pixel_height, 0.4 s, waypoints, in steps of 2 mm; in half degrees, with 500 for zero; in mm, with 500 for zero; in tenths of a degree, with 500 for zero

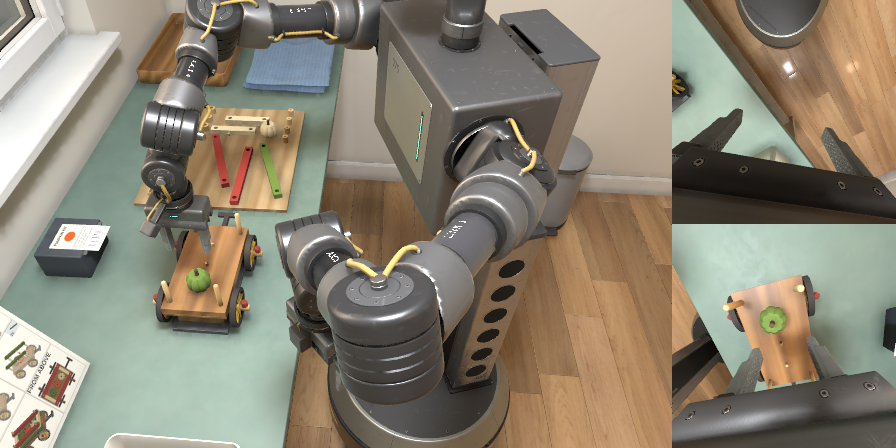R -296 816 731, -1 100 1, -100 -1 9, 62. L -31 822 484, 0 100 0, 62 1 -79, 110. Base. Camera 1761, 0 72 69, 100 0 0

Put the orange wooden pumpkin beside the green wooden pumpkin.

R175196474500503499504 L318355470500500500500 B500500500
